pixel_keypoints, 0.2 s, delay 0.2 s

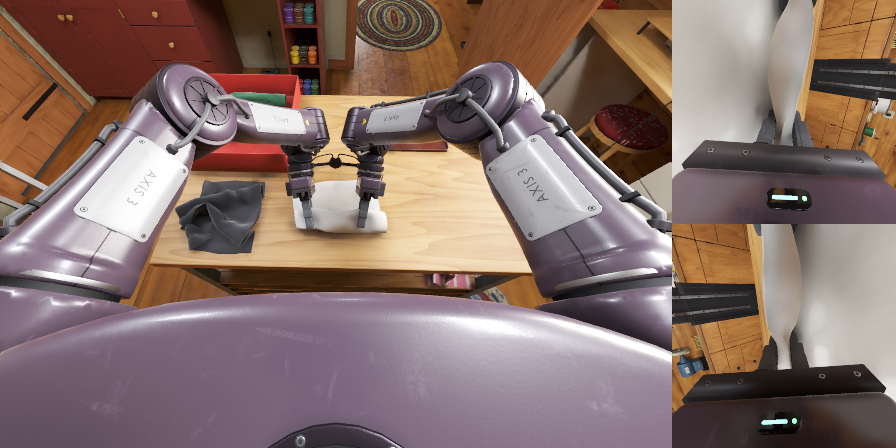R 67 -5 648, -14 96 24, 0 -24 97, 15. L -70 -6 650, 14 96 23, 0 24 -97, 20. Base. Head 0 63. Camera 603, 0 -46 -89

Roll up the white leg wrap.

R531427495525498482523491511 L466425494472497486474490507 B500500500
